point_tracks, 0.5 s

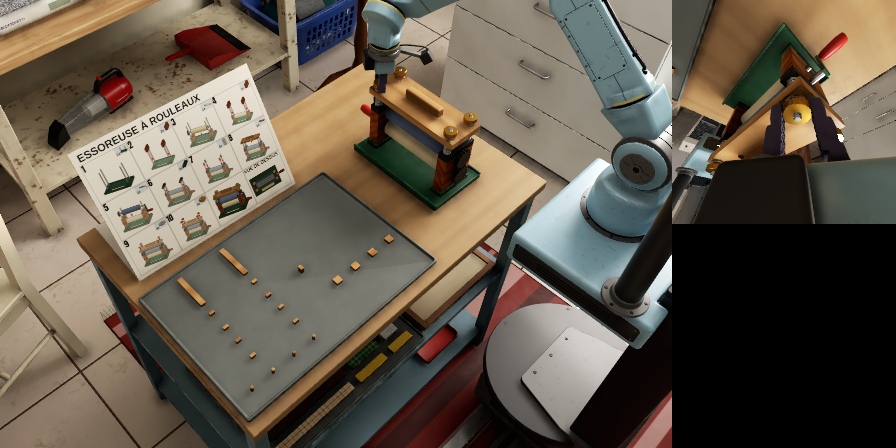R 101 -307 1478, 0 62 78, -15 -77 62, 26. Base. Camera 1168, 0 -62 -78
0: (383.7, 39.9, 1.384)
1: (382.5, 91.9, 1.464)
2: (378.4, 78.6, 1.492)
base: (0.000, 0.000, 0.000)

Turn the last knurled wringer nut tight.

0: (377.9, 38.2, 1.388)
1: (371.4, 85.1, 1.478)
2: (378.6, 81.8, 1.485)
